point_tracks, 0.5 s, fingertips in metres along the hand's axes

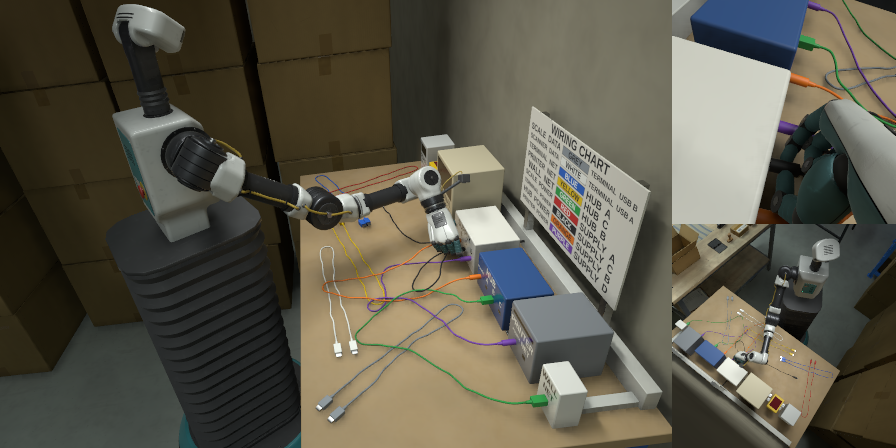R 346 80 1284, 47 73 49, -6 58 -81, 0, tips 14 35 106, 19 56 108, 7 45 63, -10 43 56, -22 42 51. Base. Camera 1658, -10 -84 -53
0: (443.7, 220.1, 1.225)
1: (458.4, 249.4, 1.292)
2: (459.6, 254.0, 1.276)
3 thumb: (0.014, 0.035, 0.106)
4 index: (0.019, 0.056, 0.108)
5 middle: (0.007, 0.045, 0.063)
6 ring: (-0.010, 0.043, 0.056)
7 little: (-0.022, 0.042, 0.051)
base: (0.000, 0.000, 0.000)

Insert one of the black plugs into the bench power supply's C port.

0: (447.7, 218.9, 1.224)
1: (462.4, 248.1, 1.291)
2: (463.6, 252.6, 1.275)
3 thumb: (0.021, 0.057, 0.091)
4 index: (0.024, 0.035, 0.093)
7 little: (-0.021, 0.041, 0.051)
